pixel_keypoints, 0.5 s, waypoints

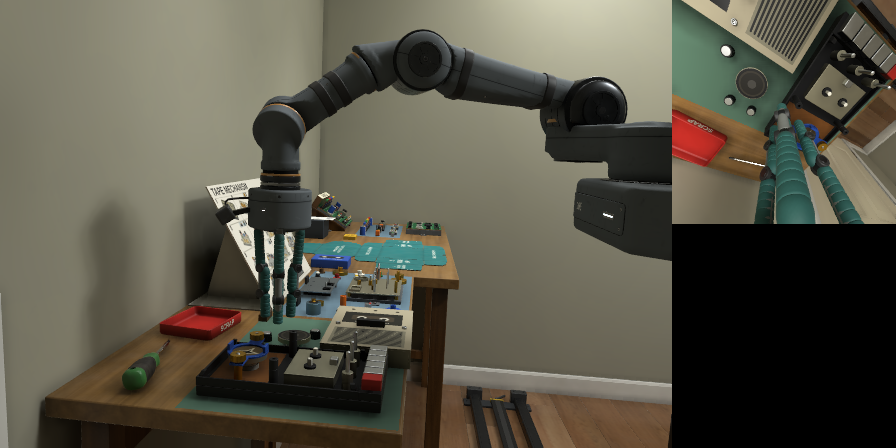R -94 141 903, -3 99 13, 91 8 -41, 32. Base. Camera 350, 3 -99 -13

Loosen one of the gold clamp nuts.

R423519477418624492427637462 B500500500
